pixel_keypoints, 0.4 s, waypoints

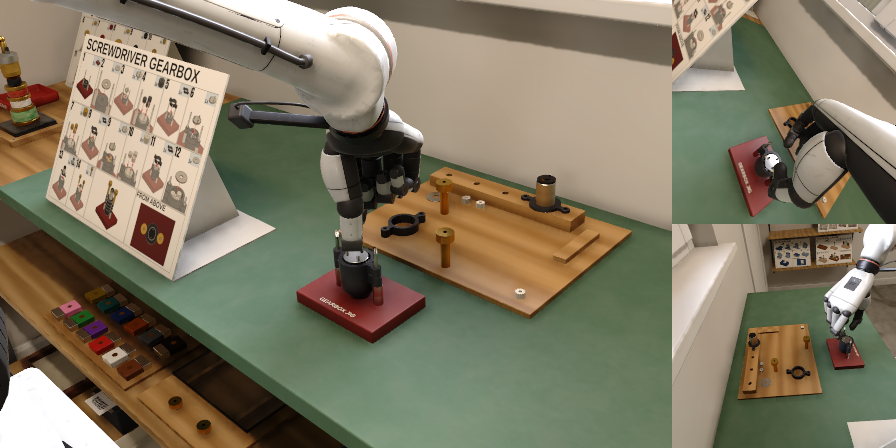R 29 13 924, 8 88 47, 16 -48 86, 17, tips 24 38 155, 24 92 157, 9 62 99, -14 59 87, -31 56 79. Base. Camera 566, -8 -87 -49

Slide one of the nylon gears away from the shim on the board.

R570338539572479535574463531t500501499i500500500m500500506r500500504l500499505
